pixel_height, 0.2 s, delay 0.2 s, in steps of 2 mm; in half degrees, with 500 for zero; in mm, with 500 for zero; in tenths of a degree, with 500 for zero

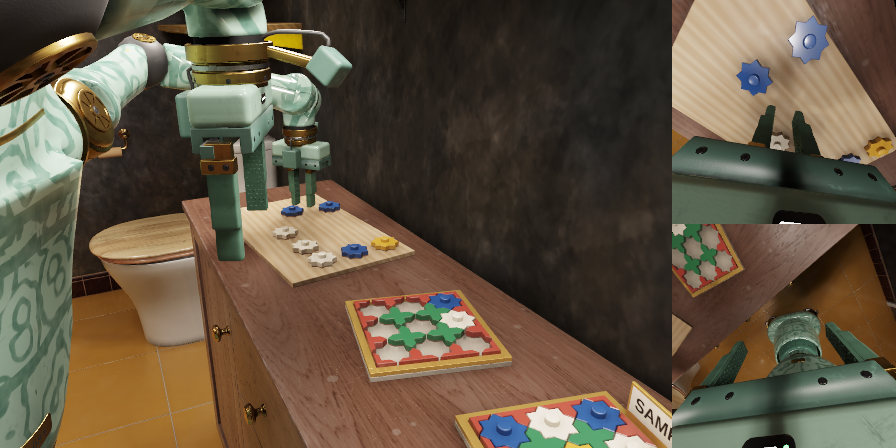R -86 169 457, 0 100 0, -4 0 -100, 110. L -77 353 1065, 0 100 0, 88 0 -48, 25. Base. Camera 1169, -1 36 93, 100 3 0

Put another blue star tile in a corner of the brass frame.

R244218500500500500500 L291197402500498500500 B500500500
